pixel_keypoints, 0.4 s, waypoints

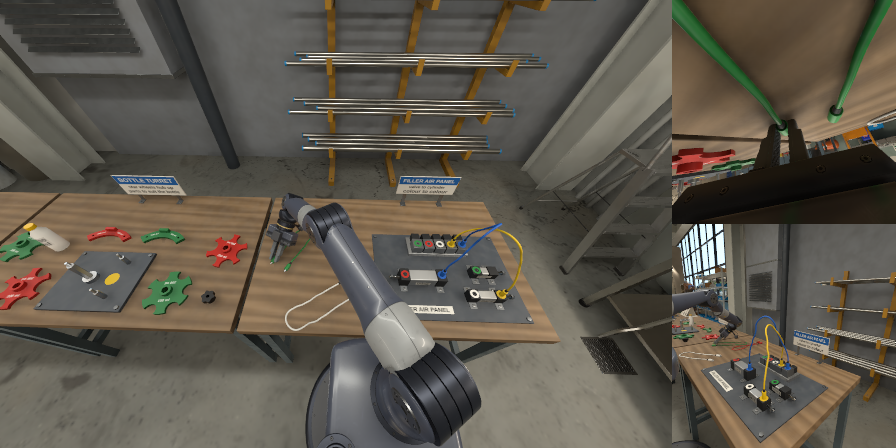R -239 131 872, -35 93 14, 87 37 -31, 13. Base. Head 4 50. Camera 767, 0 -64 -77

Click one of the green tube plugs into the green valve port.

R448499481436541479439544483 B500500500
